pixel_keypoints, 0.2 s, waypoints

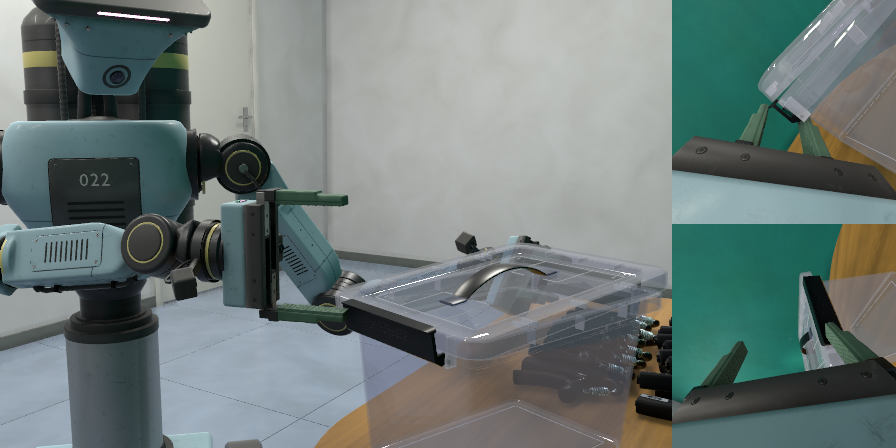R -1 35 722, 95 4 -32, 1 99 14, 110. L 295 73 935, 26 -4 -97, -38 91 -14, 43. Camera 383, -1 -99 -14

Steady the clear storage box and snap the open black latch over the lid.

R403537508505452508505638509 L669575498706607498719552496
